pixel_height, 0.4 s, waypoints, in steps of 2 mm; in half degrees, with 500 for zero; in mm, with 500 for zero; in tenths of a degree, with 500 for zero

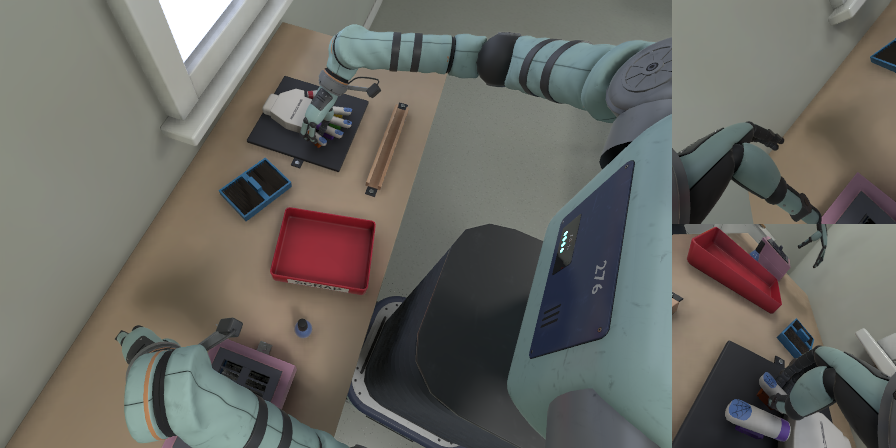R -12 678 550, -3 100 -1, -71 -3 -71, 9, tips 12 29 104, 18 50 105, 3 50 105. L -217 562 60, 0 100 0, 90 0 -44, 81, tips 13 10 103, 18 -89 104, 3 -90 105. Base. Camera 1513, 4 90 43, 100 -5 0

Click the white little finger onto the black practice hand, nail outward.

R317140409500500499491t506536479i499476487m501486493 L166350475500500500500 B500500500
